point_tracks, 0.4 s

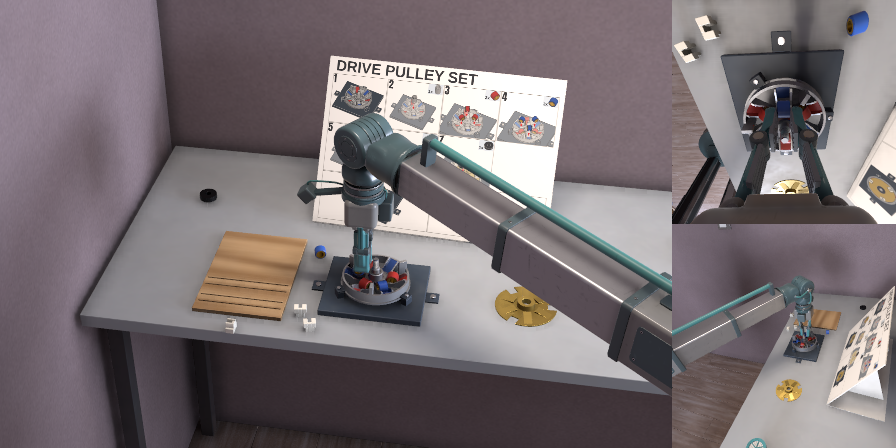R 44 58 1845, 0 81 58, 18 -57 80, 14. Base. Camera 1185, 0 -82 -58
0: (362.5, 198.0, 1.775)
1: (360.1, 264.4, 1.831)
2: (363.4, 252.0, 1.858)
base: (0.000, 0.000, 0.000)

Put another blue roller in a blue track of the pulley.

0: (362.5, 203.1, 1.781)
1: (360.7, 266.5, 1.843)
2: (362.6, 259.2, 1.859)
